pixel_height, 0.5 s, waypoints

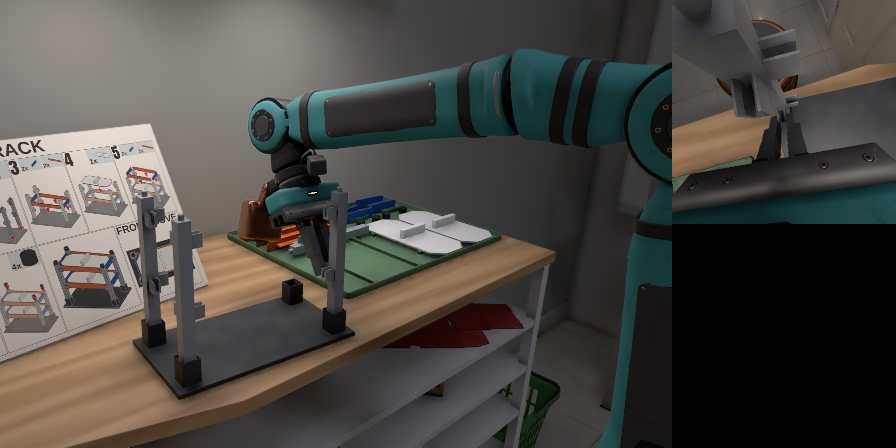R -3 343 801, 33 84 -42, -79 0 -61, 10. Camera 446, 1 33 95, 100 -4 0

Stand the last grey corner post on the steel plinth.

R323262106500500500515
